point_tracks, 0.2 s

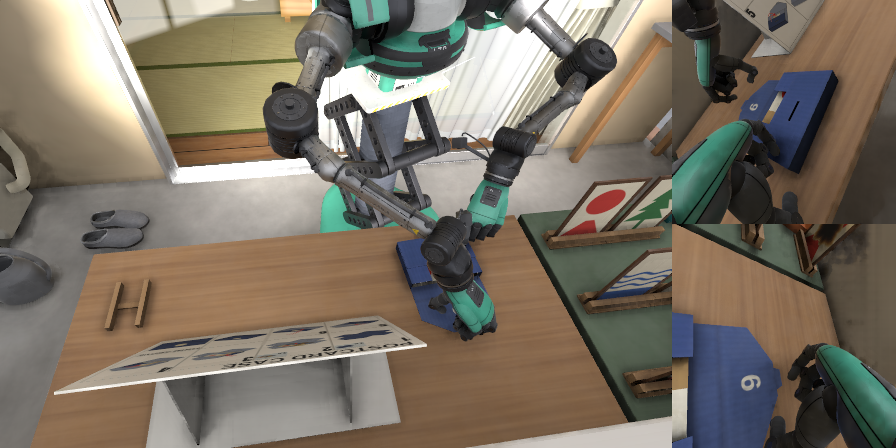R 230 188 702, -18 63 76, 86 48 -19, 29, tips 16 16 107, 16 77 108, 6 43 74, -10 40 66, -21 39 59. L 300 19 839, -2 59 81, 43 -72 54, 29, tips 16 -16 107, 16 -78 107, 7 -43 75, -10 -40 66, -22 -39 60. Base. Camera 695, 2 -61 -79
0: (484.1, 290.0, 0.611)
1: (442.0, 313.5, 0.707)
2: (465.4, 326.9, 0.697)
3: (0.016, 0.016, 0.107)
4: (0.016, 0.077, 0.108)
5: (0.006, 0.043, 0.074)
6: (-0.010, 0.040, 0.066)
7: (-0.021, 0.039, 0.059)
10: (482.3, 197.7, 0.742)
11: (466.9, 223.5, 0.852)
12: (461.9, 239.2, 0.825)
13: (0.016, -0.016, 0.107)
14: (0.016, -0.078, 0.107)
15: (0.007, -0.043, 0.075)
16: (-0.010, -0.040, 0.066)
17: (-0.022, -0.039, 0.060)
base: (0.000, 0.000, 0.000)

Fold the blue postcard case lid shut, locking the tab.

0: (485.5, 299.7, 0.622)
1: (445.0, 323.3, 0.716)
2: (465.3, 335.9, 0.706)
3: (0.016, 0.019, 0.107)
4: (0.016, 0.075, 0.107)
5: (0.006, 0.043, 0.073)
6: (-0.010, 0.040, 0.064)
10: (481.3, 199.6, 0.746)
11: (466.5, 224.2, 0.857)
12: (461.2, 240.6, 0.830)
13: (0.016, -0.016, 0.106)
14: (0.015, -0.081, 0.110)
15: (0.007, -0.043, 0.074)
17: (-0.021, -0.039, 0.060)
